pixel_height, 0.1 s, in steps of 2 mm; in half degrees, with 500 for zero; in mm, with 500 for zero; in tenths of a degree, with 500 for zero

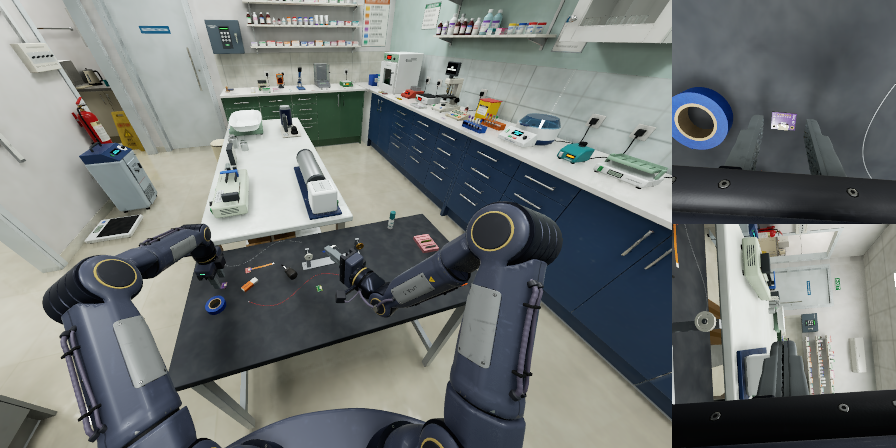R -22 505 477, -67 0 74, 0 -100 -1, 0. L -428 684 500, 0 100 0, -8 0 100, 38. Base. Camera 1540, 0 64 77, 100 0 0

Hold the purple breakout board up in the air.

L219282420500500499500 B500500500
